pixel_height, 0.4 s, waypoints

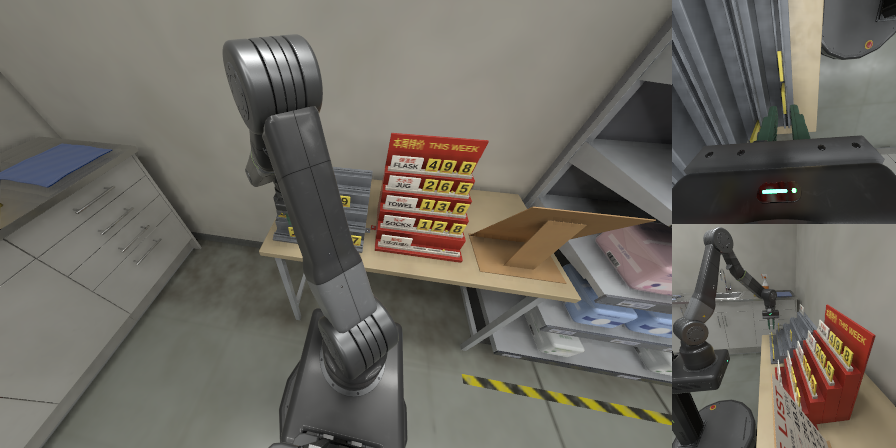R -157 584 571, 1 100 0, -17 0 -98, 18. Base. Camera 702, 0 73 69, 100 0 0

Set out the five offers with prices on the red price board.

R293228069500500501500 B500500500
